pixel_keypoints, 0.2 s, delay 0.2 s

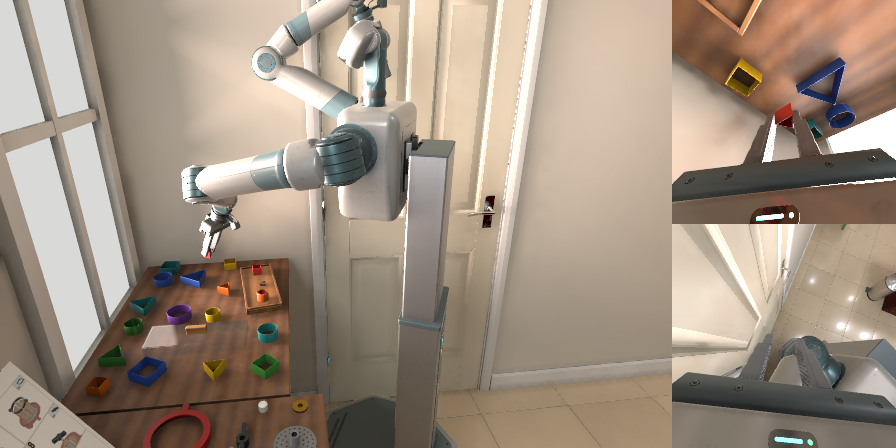R 159 -505 1429, 40 78 47, 34 35 -87, 41. L -497 104 1659, -39 76 52, -44 34 -83, 29. Base. Camera 807, -2 -93 -38

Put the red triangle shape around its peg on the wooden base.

R533222500542274500550275500 L402511469390550470396544466 B500500500
